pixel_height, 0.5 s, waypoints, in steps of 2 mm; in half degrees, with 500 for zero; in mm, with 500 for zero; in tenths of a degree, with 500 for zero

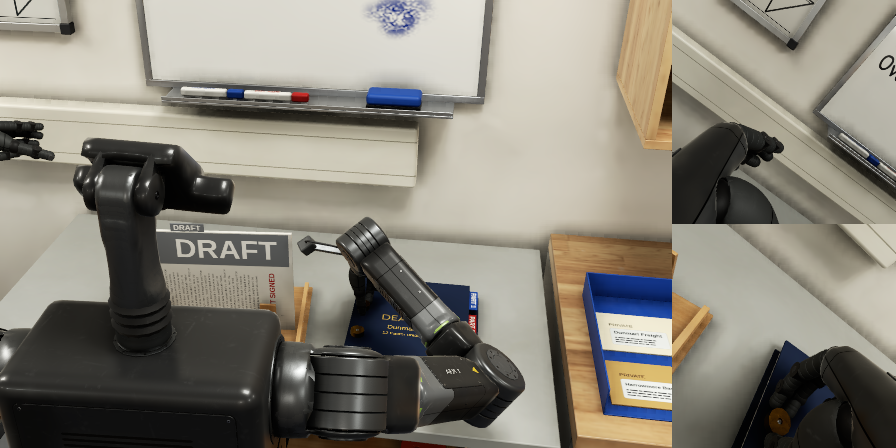R 47 894 1240, 0 100 0, 19 0 98, 19, tips 13 29 125, 24 64 125, 6 63 125, -10 40 59, -22 40 53. L -509 571 1265, 85 30 43, 44 1 -90, 96, tips 15 12 123, 21 -106 124, 4 -106 125, -13 -107 122, -28 -104 102. Base. Camera 1823, 0 50 86, 100 1 0

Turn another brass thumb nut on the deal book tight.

R362301464499392500511t501494499i500506500m500506500r500500503l500500503 L041141626500500500500 B500500500
